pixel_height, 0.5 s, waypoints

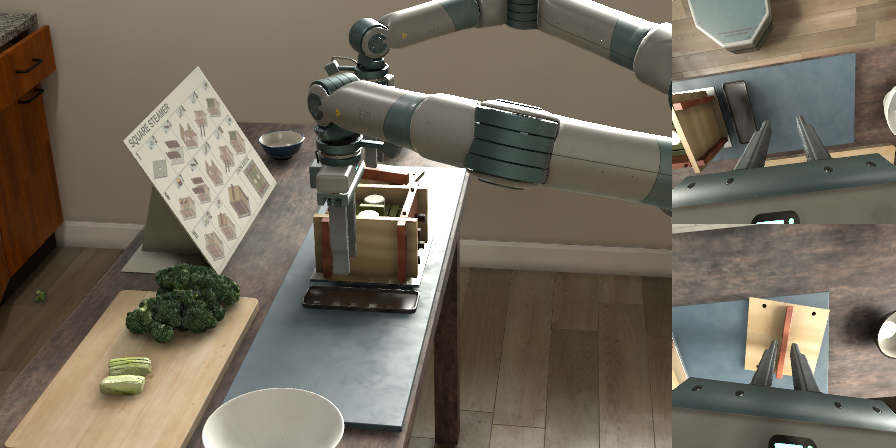R 35 907 2168, 0 100 0, 43 0 90, 24. L -27 810 1544, 0 100 0, -20 0 -98, 46. Base. Camera 976, -2 44 90, 100 5 0

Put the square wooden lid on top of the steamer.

R374171038 L344257166 B500500500
